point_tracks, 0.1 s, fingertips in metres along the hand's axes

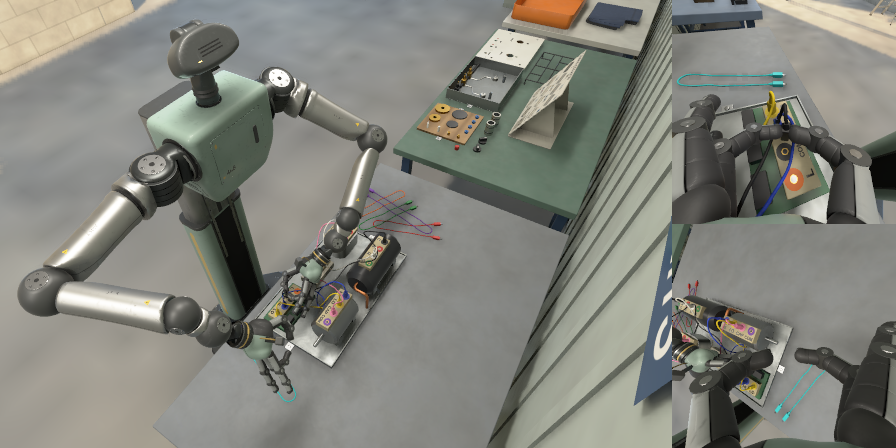R -111 303 1068, 64 35 69, -10 92 -38, 22, tips 0 -21 129, 23 101 131, 0 19 130, -23 103 129. L -158 225 1367, -67 74 4, -59 -57 57, 4, tips 0 14 129, 23 -77 145, 0 -9 131, -23 -82 144. Base. Camera 1247, -4 -66 -75
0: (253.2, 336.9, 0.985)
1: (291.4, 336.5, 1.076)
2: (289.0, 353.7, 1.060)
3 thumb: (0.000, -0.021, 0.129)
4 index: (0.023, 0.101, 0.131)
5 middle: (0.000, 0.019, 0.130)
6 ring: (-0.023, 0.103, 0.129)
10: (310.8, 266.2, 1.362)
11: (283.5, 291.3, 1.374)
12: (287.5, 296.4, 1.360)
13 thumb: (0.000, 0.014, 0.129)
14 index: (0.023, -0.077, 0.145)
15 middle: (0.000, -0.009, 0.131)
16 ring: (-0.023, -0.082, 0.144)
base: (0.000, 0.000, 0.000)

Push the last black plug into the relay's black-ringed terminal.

0: (253.3, 336.9, 0.985)
1: (291.4, 336.5, 1.076)
2: (289.1, 353.7, 1.060)
3 thumb: (0.000, -0.020, 0.129)
4 index: (0.023, 0.104, 0.128)
6 ring: (-0.023, 0.103, 0.128)
10: (313.2, 265.7, 1.370)
11: (286.2, 291.0, 1.380)
12: (289.5, 295.2, 1.369)
13 thumb: (0.000, 0.006, 0.126)
15 middle: (0.000, 0.002, 0.125)
16 ring: (-0.023, -0.083, 0.143)
